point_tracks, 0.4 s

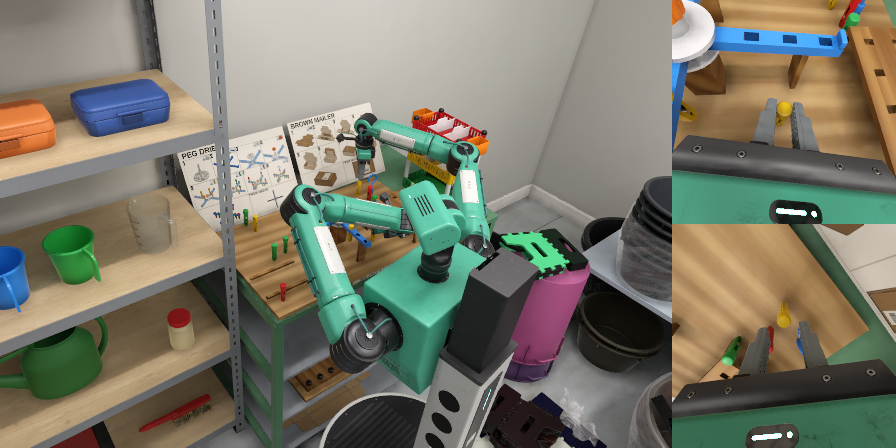R 95 -195 2025, -7 80 60, -5 -60 80, 34. L 137 9 1815, -37 8 93, 91 -20 38, 17. Base. Camera 1166, 7 -80 -60
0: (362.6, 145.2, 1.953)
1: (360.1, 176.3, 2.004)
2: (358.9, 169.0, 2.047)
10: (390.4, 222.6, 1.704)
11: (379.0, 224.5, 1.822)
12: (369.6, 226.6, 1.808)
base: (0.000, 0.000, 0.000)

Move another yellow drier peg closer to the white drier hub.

10: (390.1, 223.3, 1.706)
11: (376.6, 225.6, 1.821)
12: (371.5, 226.8, 1.814)
